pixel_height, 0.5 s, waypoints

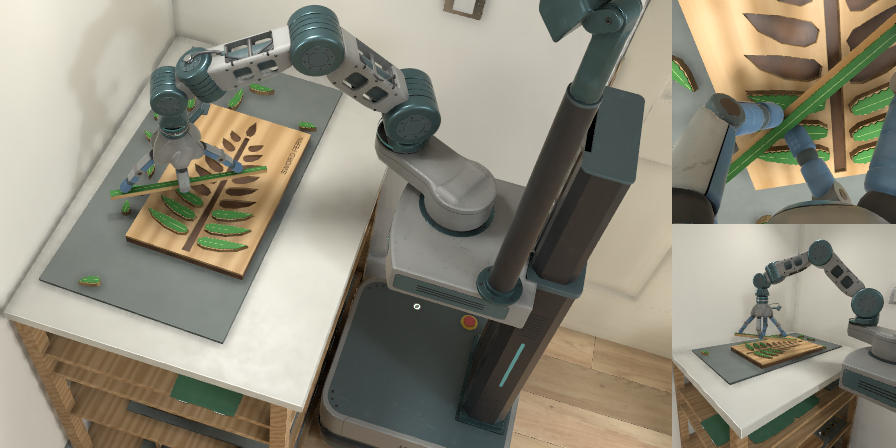R -215 1400 1110, 3 100 0, 26 -1 -97, 9, tips 0 -14 157, 117 0 144, 0 14 158, -117 0 144. Base. Camera 1491, 6 81 59, 100 -8 0

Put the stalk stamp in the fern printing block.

R209182079495405494491t500502499i500500500m500496498r500500500
